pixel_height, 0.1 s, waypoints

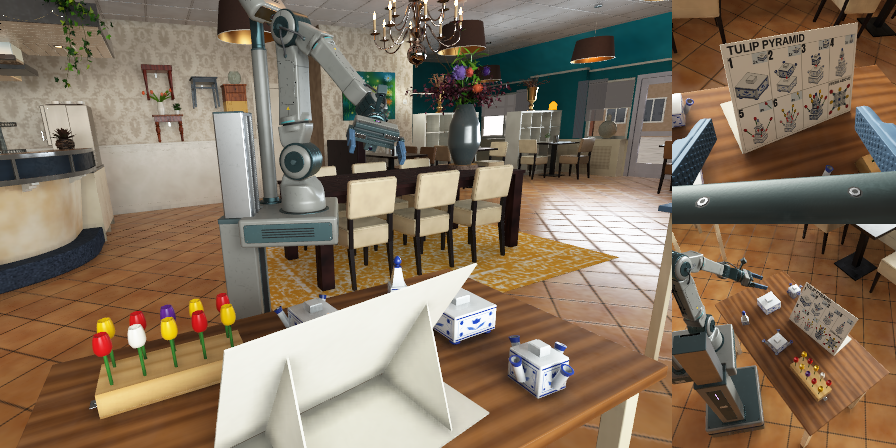R 93 54 873, -3 48 -88, -96 -27 -11, 110. Base. Camera 487, -1 24 97, 100 4 0

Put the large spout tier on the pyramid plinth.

R363218280555491518500 B500500500
